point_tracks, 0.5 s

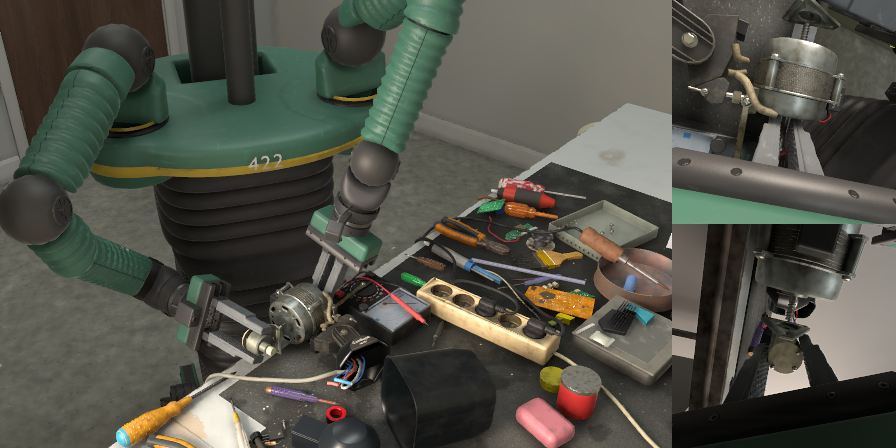R -120 181 1130, 78 33 -53, 28 -94 -18, 37. L -24 117 1225, -31 80 52, -75 -54 38, 11. Camera 796, -1 -85 -53
0: (202.0, 310.5, 1.193)
1: (251.1, 358.8, 1.135)
2: (260.9, 324.3, 1.124)
10: (343.3, 236.5, 1.163)
11: (313.4, 288.2, 1.231)
12: (327.4, 299.2, 1.219)

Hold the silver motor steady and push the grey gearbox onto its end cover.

0: (203.8, 308.7, 1.196)
1: (256.0, 345.8, 1.134)
2: (259.4, 333.8, 1.130)
10: (343.5, 236.3, 1.163)
11: (316.0, 290.1, 1.228)
12: (325.0, 297.1, 1.221)
